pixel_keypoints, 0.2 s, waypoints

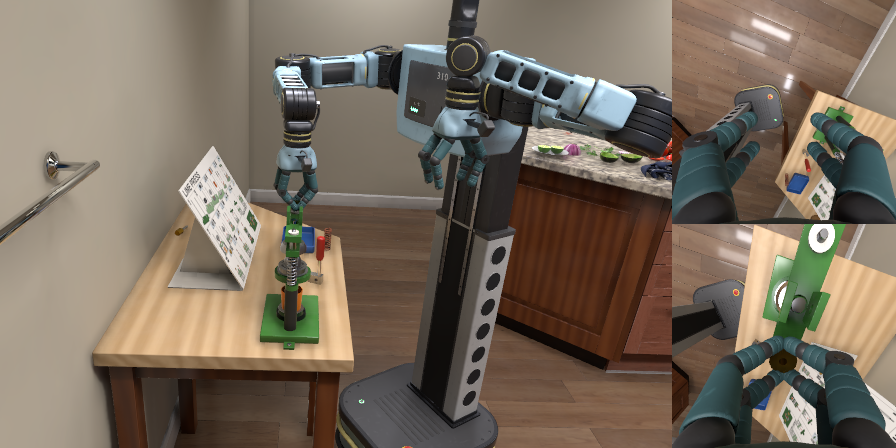R -92 -48 1182, -6 92 39, -94 8 -33, 0, tips 20 -6 129, 19 6 129, -19 4 129, -19 -5 129. L 216 -87 990, -6 92 39, -93 10 -36, 54, tips 18 35 131, 19 -35 131, -19 -36 131, -19 35 131. Base. Camera 1455, 6 -92 -39

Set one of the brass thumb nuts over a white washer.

R460389500462468492455464507t499509495i500486492m500486493r500514493 L622335500596432500629428500t500500499i500499499m500501500r500500500 B500499500
